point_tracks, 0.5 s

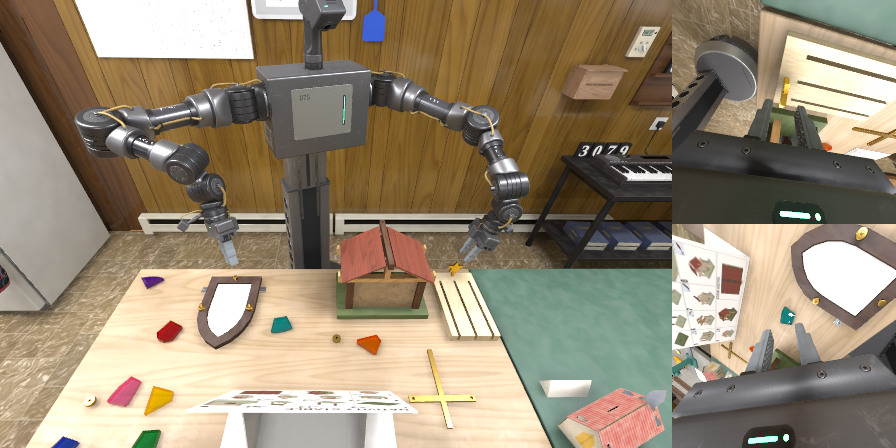R -296 100 883, 22 93 29, -60 -11 79, 31. L 450 105 1080, -35 74 57, 2 62 -79, 32. Base. Camera 882, 1 -79 -62
0: (216.4, 218.7, 0.847)
1: (233.5, 260.3, 0.863)
2: (227.4, 256.6, 0.903)
10: (487.2, 228.0, 1.011)
11: (467.8, 258.7, 1.059)
12: (462.6, 248.2, 1.100)
base: (0.000, 0.000, 0.000)

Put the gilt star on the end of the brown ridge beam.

0: (216.4, 218.7, 0.848)
1: (233.5, 260.2, 0.863)
2: (227.4, 256.6, 0.903)
10: (478.5, 238.6, 1.037)
11: (459.7, 267.9, 1.085)
12: (455.1, 257.4, 1.126)
